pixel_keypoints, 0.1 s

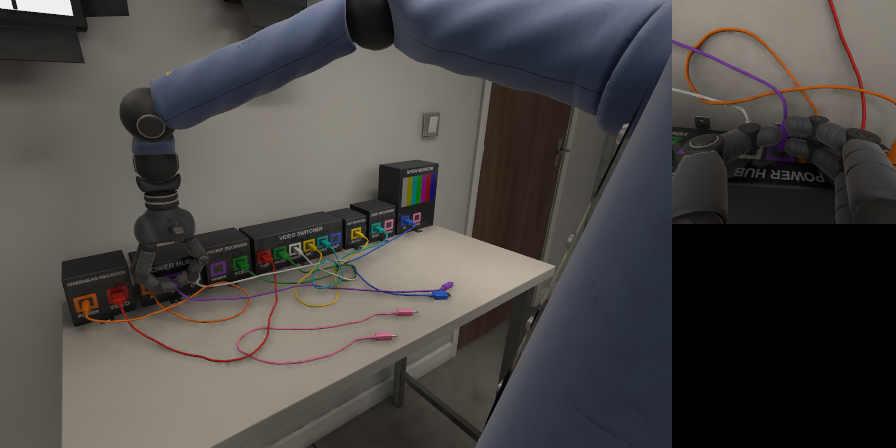R -343 133 767, -2 94 33, -79 19 -58, 3, tips 0 -14 159, 15 10 158, -15 12 160. Base. Camera 423, 0 -95 -33

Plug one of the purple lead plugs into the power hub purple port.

R330515506343591504335595509t500522484i500484491m500480488
